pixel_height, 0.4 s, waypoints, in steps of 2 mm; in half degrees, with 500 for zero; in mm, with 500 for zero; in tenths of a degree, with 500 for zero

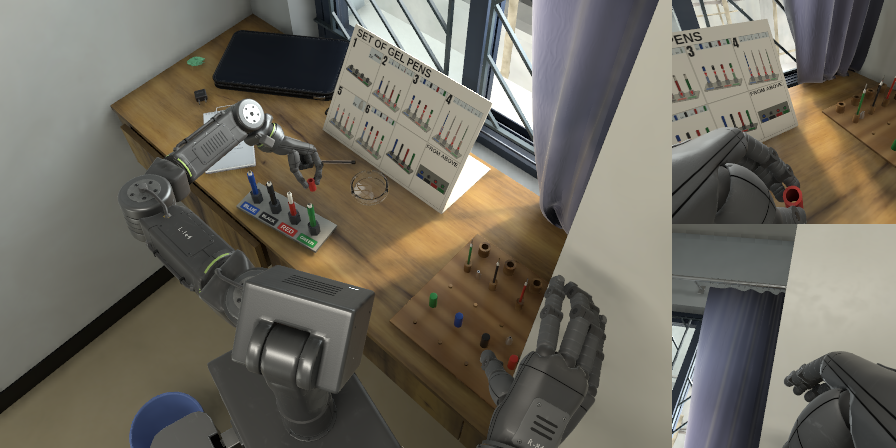R 123 525 248, 10 42 90, 57 -76 30, 81, tips 13 -10 103, 18 89 104, 3 90 105, -11 90 102, -24 88 86. L -144 1084 873, 20 81 -55, -83 -15 -53, 11, tips 12 -27 105, 20 -51 105, 5 -52 105, -9 -34 54, -18 -33 49. Base. Camera 2165, -7 82 57, 100 8 0

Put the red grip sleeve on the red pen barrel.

R524324820499500500500 L284179524501507500496t500497500i500502499m500501500r500501501l500500500 B500500500
